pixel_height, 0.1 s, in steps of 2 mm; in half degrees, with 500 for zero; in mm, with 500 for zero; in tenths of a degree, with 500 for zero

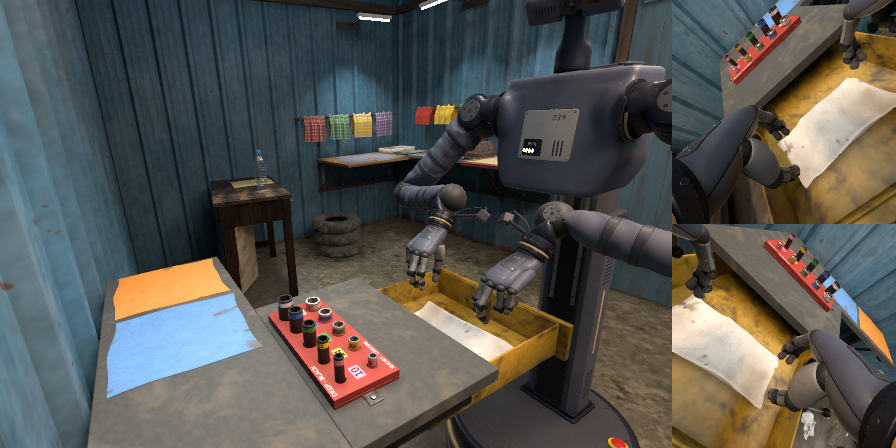R 209 409 814, -3 100 -3, -78 -4 -62, 47, tips 15 16 125, 24 78 126, 7 78 125, -10 40 66, -21 39 60. L 312 412 659, -4 100 4, 93 2 36, 47, tips 15 -16 124, 24 -78 126, 6 -78 126, -10 -40 66, -22 -40 59. Base. Camera 1207, -2 29 96, 100 5 0

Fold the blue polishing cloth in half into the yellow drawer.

R418271415501500499503t500498500i500501500m500501500r500500499l501500499 L486301414500500499502t500502500i500500500m500499500r500500500l500500499
